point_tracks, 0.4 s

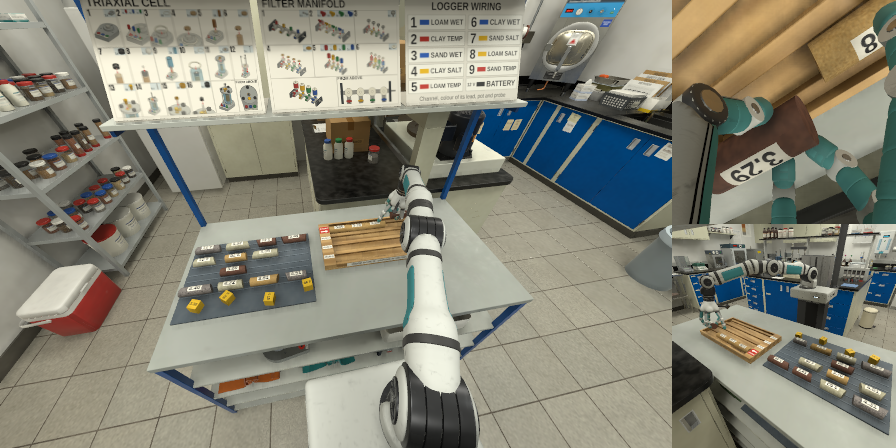R 292 -51 1110, -3 61 80, -16 -79 59, 34, tips 0 -26 146, 89 -29 145, 14 19 145, -14 19 146, -89 -29 145. Base. Camera 1664, 0 -73 -68
0: (400.2, 195.7, 1.015)
1: (395.7, 216.8, 1.094)
2: (392.2, 208.6, 1.126)
3: (0.000, -0.026, 0.146)
4: (0.089, -0.029, 0.145)
5: (0.014, 0.019, 0.145)
6: (-0.014, 0.019, 0.146)
7: (-0.089, -0.029, 0.145)
base: (0.000, 0.000, 0.000)

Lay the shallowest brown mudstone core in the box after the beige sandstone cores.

0: (398.8, 197.5, 1.021)
1: (394.0, 217.4, 1.104)
2: (391.5, 211.6, 1.127)
3: (0.000, -0.003, 0.133)
5: (0.013, 0.001, 0.137)
6: (-0.011, -0.001, 0.137)
